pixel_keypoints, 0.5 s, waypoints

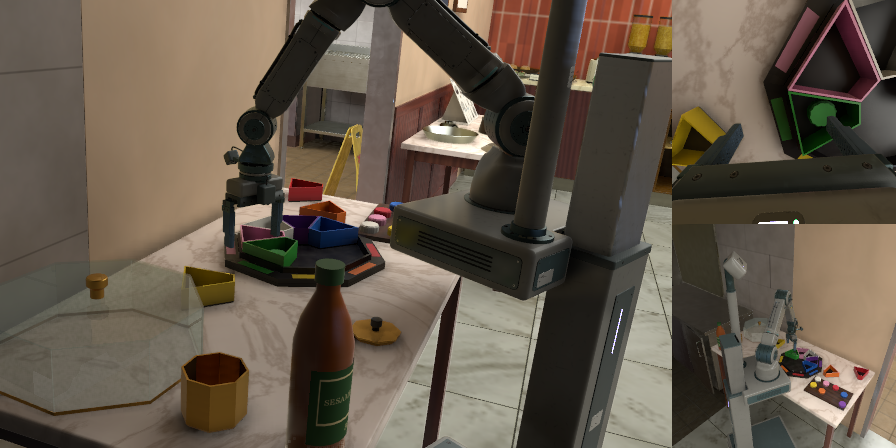R -168 23 1374, -7 95 31, 69 -18 71, 110. Base. Camera 541, 8 -95 -31

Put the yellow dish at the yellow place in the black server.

R382455406345549430415547389 B500500500
